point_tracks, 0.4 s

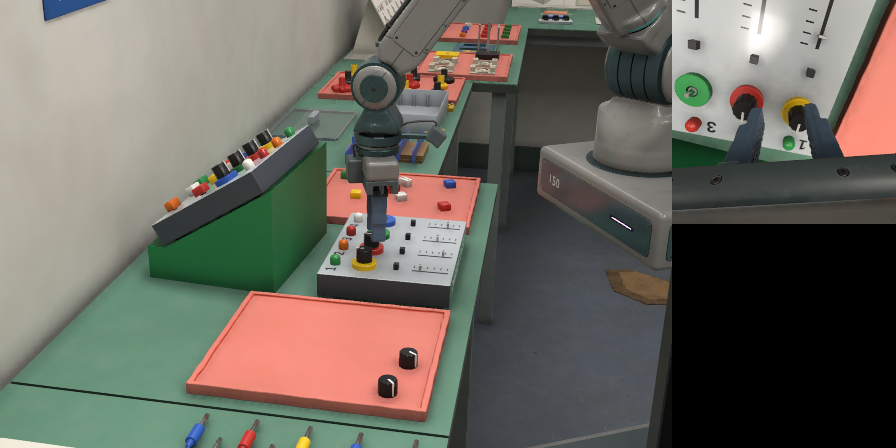R 61 6 1452, 0 93 37, 11 37 -92, 37. Base. Camera 1420, 0 -93 -37
0: (376.4, 150.8, 1.408)
1: (372.5, 219.8, 1.479)
2: (378.0, 233.8, 1.426)
base: (0.000, 0.000, 0.000)

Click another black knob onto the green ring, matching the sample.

0: (389.9, 182.7, 1.305)
1: (376.2, 255.9, 1.373)
2: (400.5, 270.8, 1.325)
base: (0.000, 0.000, 0.001)
